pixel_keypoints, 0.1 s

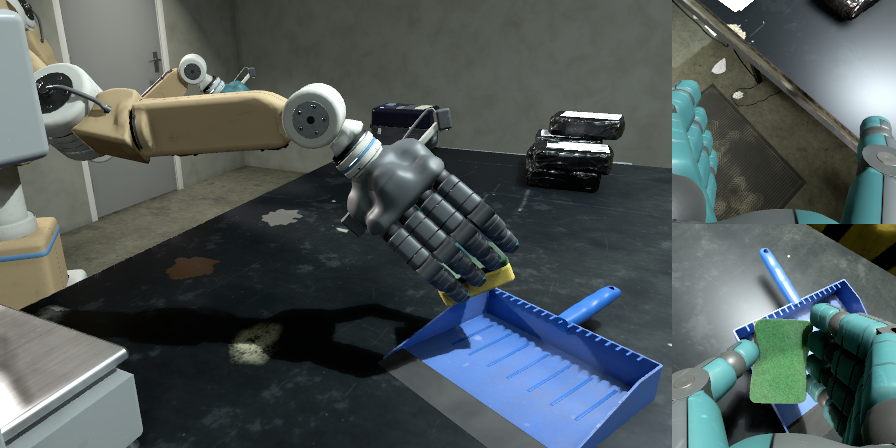R 171 39 682, 74 65 16, 5 19 -98, 51, tips 0 -41 181, 43 36 183, 14 36 183, -14 36 183, -43 36 183. L -205 -263 1526, 68 58 45, 31 32 -89, 156, tips 0 97 180, 43 -93 183, 14 -93 183, -14 -93 183, -43 -93 183. Camera 406, -1 -94 -35

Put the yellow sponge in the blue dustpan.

R565454498625536492639555498t500502500i500499500m500499500r500499500l500499500 L398323500436373500424357500
